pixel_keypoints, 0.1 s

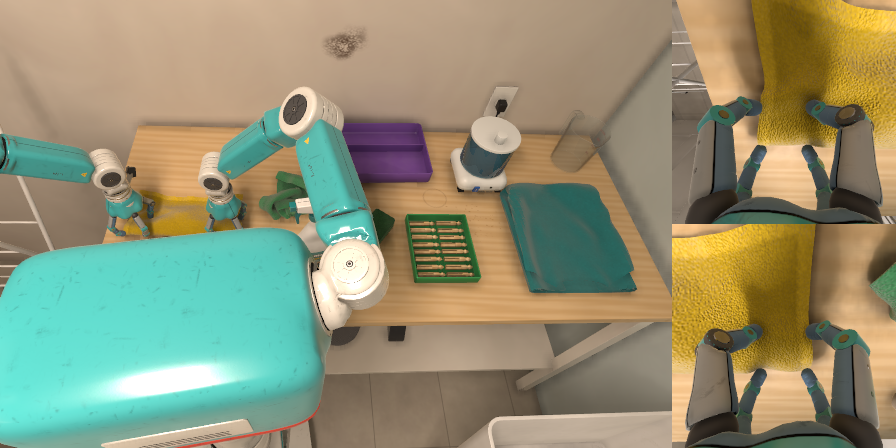R -286 2 1139, -7 56 83, 71 61 -35, 65, tips 0 -39 123, 39 0 123, 0 39 123, -39 0 123. L -523 -1 1123, -7 56 83, 69 -57 44, 66, tips 0 40 123, 40 0 123, 0 -39 123, -40 0 123. Base. Camera 992, 7 -56 -83

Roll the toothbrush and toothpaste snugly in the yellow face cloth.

R387462507382487508403519505t500499500i500500500m500500500r500500500 L286459506317485507286516504t500500500i500500500m500500501r499500500 B500500500
